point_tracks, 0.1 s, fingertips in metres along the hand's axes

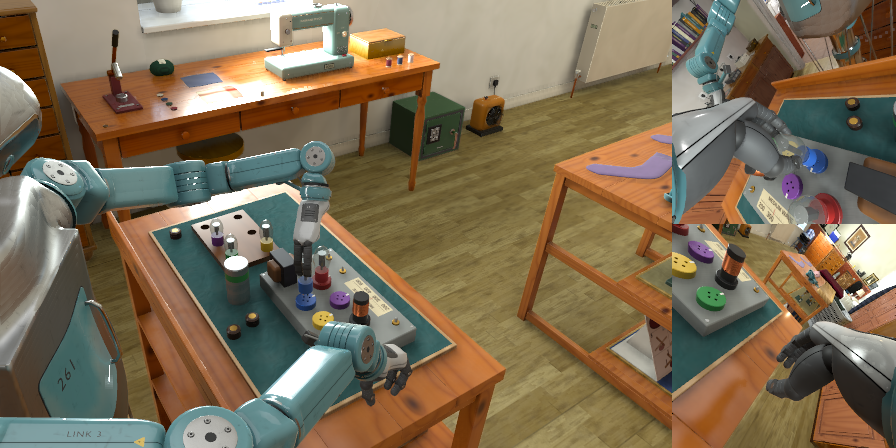R 80 297 1014, -3 83 56, 76 -34 55, 32, tips 15 23 125, 21 70 126, 4 70 126. L -66 84 1216, -3 83 56, 7 -55 83, 33, tips 16 -23 124, 22 -71 125, 4 -71 125. Base. Camera 915, 3 -83 -56
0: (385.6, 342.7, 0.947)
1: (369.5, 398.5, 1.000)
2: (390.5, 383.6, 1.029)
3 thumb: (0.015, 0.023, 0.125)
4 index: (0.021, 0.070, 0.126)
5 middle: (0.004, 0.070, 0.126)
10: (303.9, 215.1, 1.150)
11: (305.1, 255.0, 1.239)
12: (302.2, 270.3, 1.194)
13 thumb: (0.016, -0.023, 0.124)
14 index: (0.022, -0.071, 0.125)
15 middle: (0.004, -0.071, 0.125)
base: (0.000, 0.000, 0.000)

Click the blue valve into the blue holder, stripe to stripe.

0: (385.6, 342.7, 0.947)
1: (369.3, 398.7, 0.999)
2: (390.6, 383.6, 1.028)
4 index: (0.021, 0.071, 0.125)
5 middle: (0.004, 0.070, 0.125)
10: (303.5, 221.1, 1.157)
11: (304.4, 262.4, 1.239)
12: (302.4, 273.6, 1.208)
13 thumb: (0.018, -0.042, 0.119)
14 index: (0.021, -0.058, 0.122)
15 middle: (0.005, -0.064, 0.123)
